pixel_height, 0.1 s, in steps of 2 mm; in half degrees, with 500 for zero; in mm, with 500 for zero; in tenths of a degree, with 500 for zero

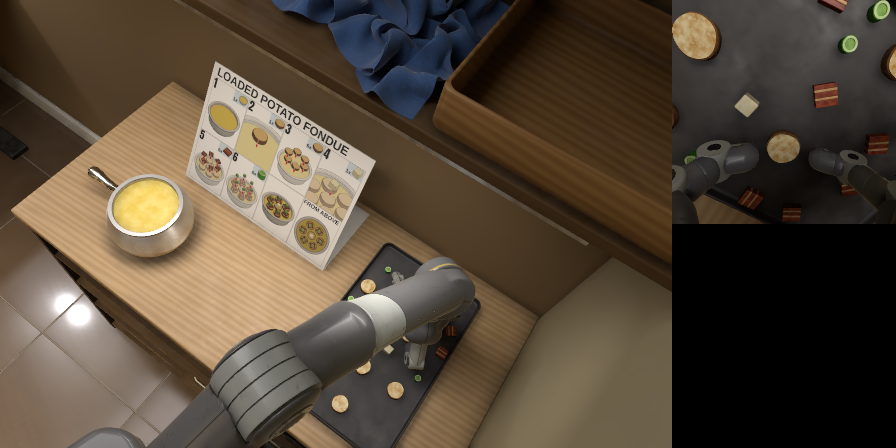R 246 1101 371, 0 100 5, 4 -5 100, 45, tips 0 -35 158, 30 125 157, 0 33 160, -30 125 157. Base. Camera 1923, 7 87 50, 100 -8 0

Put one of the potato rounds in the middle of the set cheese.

R408333409500500500501t500500500i500501499m500500500r500501499 B500500500
